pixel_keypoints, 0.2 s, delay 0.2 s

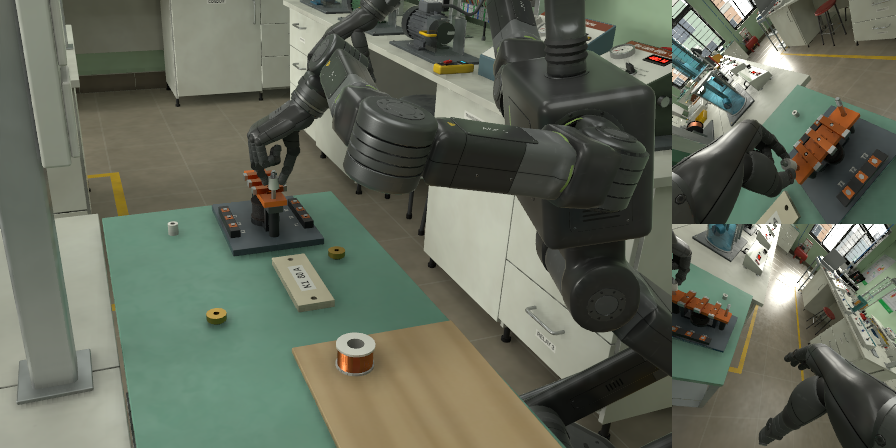R 13 -295 1435, -2 91 42, -100 -2 -1, 96, tips 15 -12 123, 21 106 124, 4 106 125, -13 107 122, -28 104 102. L -105 -78 1192, -2 90 43, 100 0 5, 4, tips 15 -33 124, 16 -59 126, 6 -44 68, -10 -40 60, -21 -39 55. Base. Camera 556, 2 -91 -42

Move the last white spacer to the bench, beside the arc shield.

R507189500 L436288484443395485431395485t500495499i501507498m500500496r500498497l500499498 B500500500
